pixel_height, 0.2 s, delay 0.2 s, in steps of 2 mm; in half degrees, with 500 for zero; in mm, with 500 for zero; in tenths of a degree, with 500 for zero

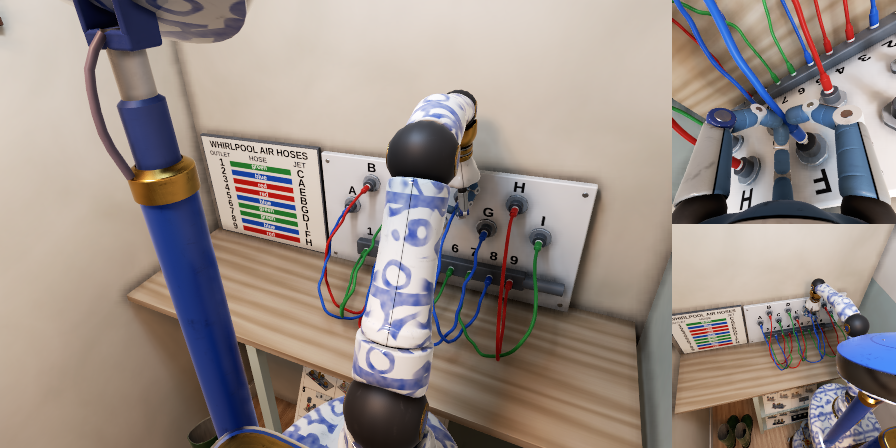R 240 506 888, 10 99 13, -2 -13 99, 4, tips 0 -10 132, 13 3 133, -7 1 133. Base. Camera 1655, -4 50 86, 100 7 0

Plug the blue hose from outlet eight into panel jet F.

R459208574500500500509t500518485i473489475m525490475 B500500500
